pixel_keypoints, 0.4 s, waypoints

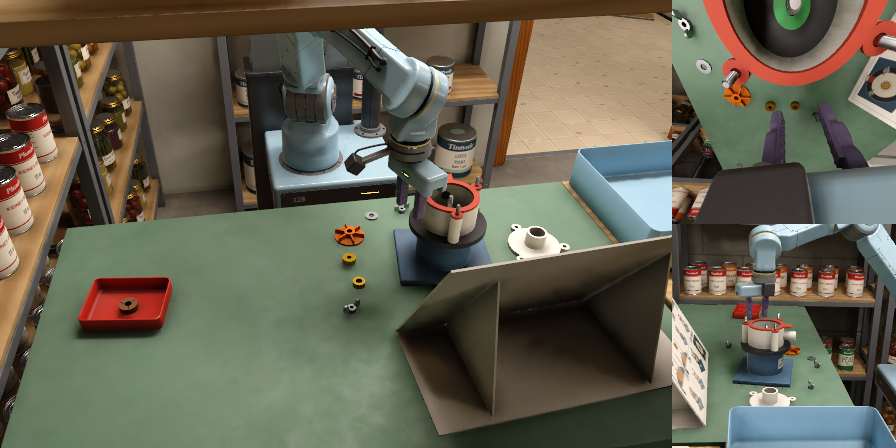R 114 -42 999, -1 80 60, 51 52 -68, 35. Base. Camera 721, 1 -79 -61

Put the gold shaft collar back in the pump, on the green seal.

R519475538509545535525572536 B500500500
